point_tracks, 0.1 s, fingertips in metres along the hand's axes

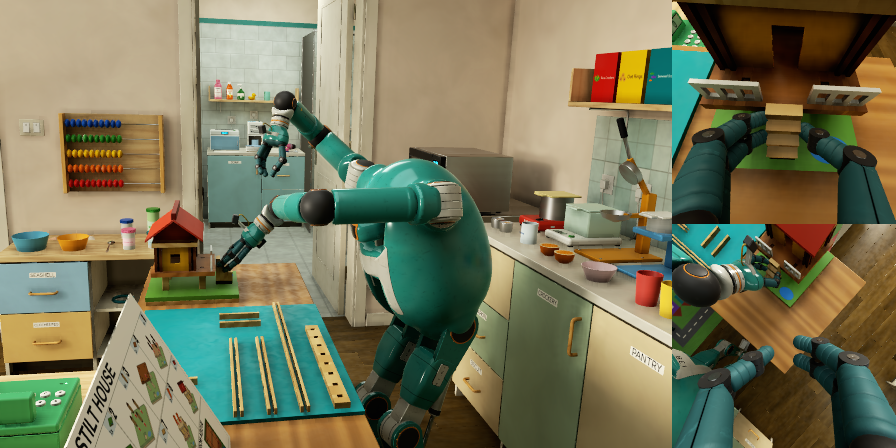R -216 -168 1928, -22 97 -11, -82 -12 55, 21, tips 0 -20 146, 12 18 146, -12 18 147. L -327 114 1764, -72 69 0, -20 -21 96, 30, tips 0 23 145, 12 -24 146, -12 -24 146. Base. Camera 578, 3 -98 -21
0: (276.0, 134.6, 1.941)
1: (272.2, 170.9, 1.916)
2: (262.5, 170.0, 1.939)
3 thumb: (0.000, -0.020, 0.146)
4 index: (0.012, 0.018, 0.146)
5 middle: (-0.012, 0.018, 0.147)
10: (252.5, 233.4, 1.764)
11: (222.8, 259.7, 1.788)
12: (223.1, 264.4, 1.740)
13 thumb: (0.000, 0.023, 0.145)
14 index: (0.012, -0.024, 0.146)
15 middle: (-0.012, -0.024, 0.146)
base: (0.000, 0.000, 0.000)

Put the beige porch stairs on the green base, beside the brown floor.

10: (253.5, 236.4, 1.761)
11: (223.1, 262.0, 1.781)
12: (223.4, 266.0, 1.748)
13 thumb: (0.000, 0.002, 0.136)
14 index: (0.012, -0.005, 0.140)
15 middle: (-0.012, -0.005, 0.140)
